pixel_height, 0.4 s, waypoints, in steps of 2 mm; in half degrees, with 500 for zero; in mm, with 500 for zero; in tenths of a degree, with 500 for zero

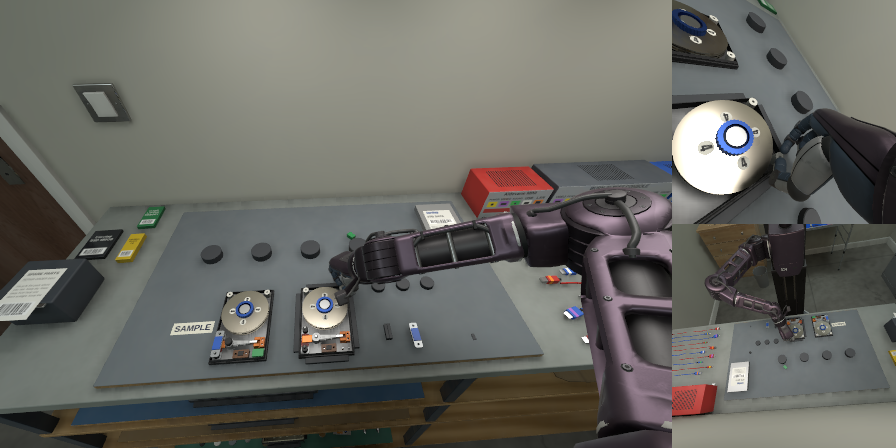R 14 504 343, 2 100 -1, -56 2 83, 2, tips 15 28 90, 16 47 92, 6 38 52, -9 36 47, -18 35 43. Base. Camera 1371, 0 68 73, 100 0 0

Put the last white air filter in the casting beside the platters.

R343284439500500500508t500495500i499508500m500499502r501499501l501499501 B500500499
